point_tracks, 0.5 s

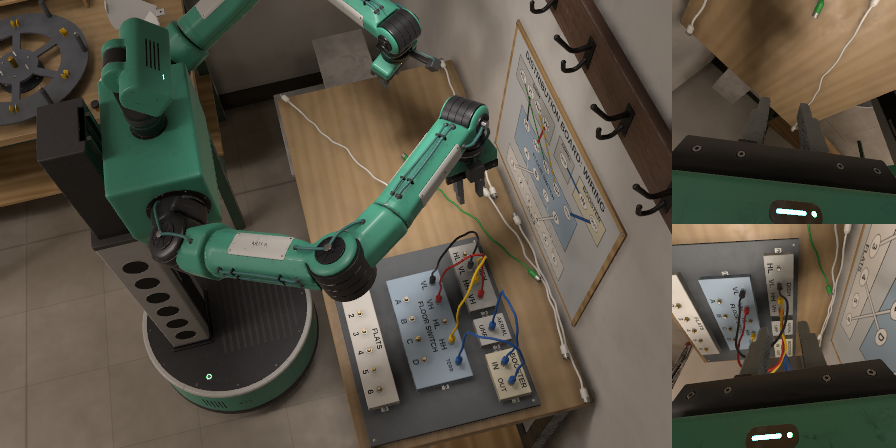R 281 -63 1471, 19 66 73, 93 -36 8, 32. L 128 -348 1650, -1 24 97, -61 77 -20, 32. Base. Camera 1542, -9 -49 -87
0: (465.7, 150.9, 1.384)
1: (457.4, 197.3, 1.469)
2: (480.1, 188.5, 1.473)
10: (394.0, 50.8, 1.533)
11: (382.7, 83.3, 1.645)
12: (395.9, 67.2, 1.655)
base: (0.000, 0.000, 0.000)

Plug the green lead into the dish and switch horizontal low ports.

0: (466.1, 153.4, 1.381)
1: (457.7, 199.5, 1.467)
2: (480.5, 190.6, 1.471)
10: (394.3, 52.5, 1.530)
11: (382.9, 84.7, 1.642)
12: (396.1, 68.5, 1.652)
base: (0.000, -0.002, 0.000)
